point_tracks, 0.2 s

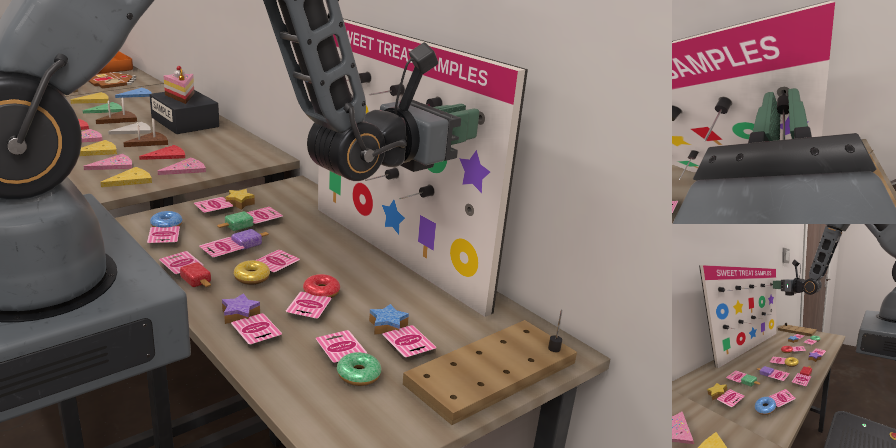R 166 -134 951, 82 -23 52, 57 37 -73, 15. Camera 571, 3 -90 -43
0: (390.0, 135.6, 0.888)
1: (452.3, 117.3, 0.964)
2: (470.7, 124.4, 0.938)

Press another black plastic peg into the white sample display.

0: (394.1, 134.5, 0.892)
1: (459.6, 117.9, 0.962)
2: (470.3, 122.0, 0.948)
